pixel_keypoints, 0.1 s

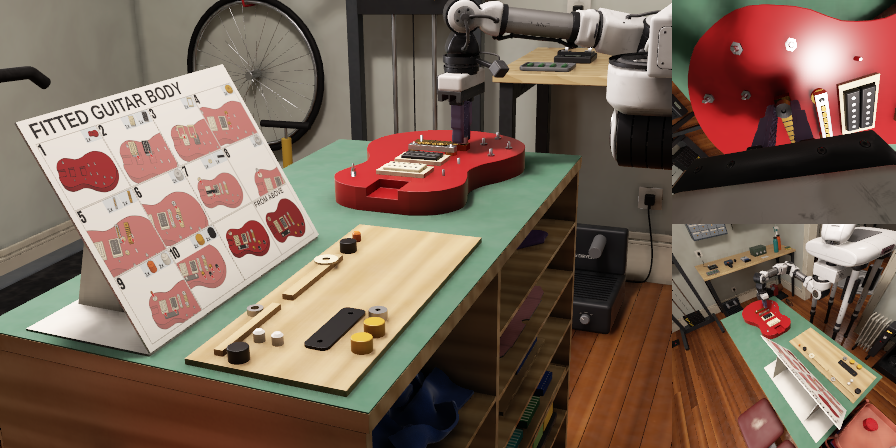R 238 -170 1644, 4 94 33, -53 30 -79, 20. Base. Camera 1335, -5 -94 -32

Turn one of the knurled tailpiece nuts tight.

R623272500629364495617368505 B500500500
